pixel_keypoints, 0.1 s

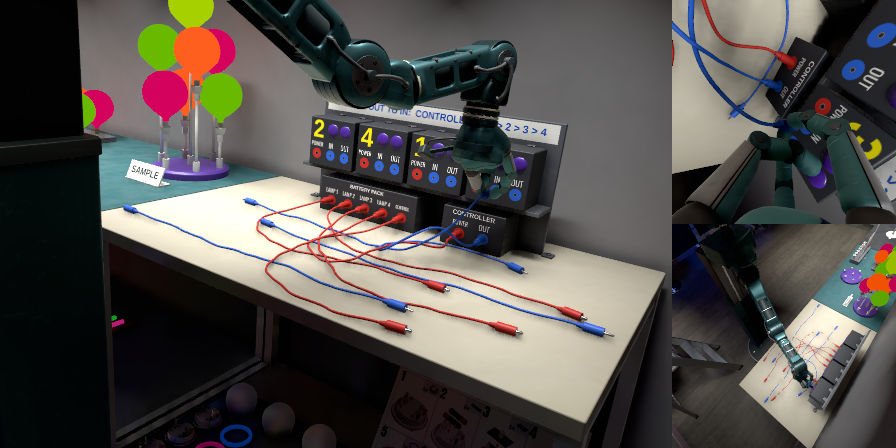R 273 -55 1056, 27 67 69, 53 -70 48, 21, tips 0 30 107, 12 7 150, -11 6 150. Base. Camera 367, 8 -95 -29

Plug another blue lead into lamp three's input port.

R642376502645462503652443500i478487484m522487484 B500500500
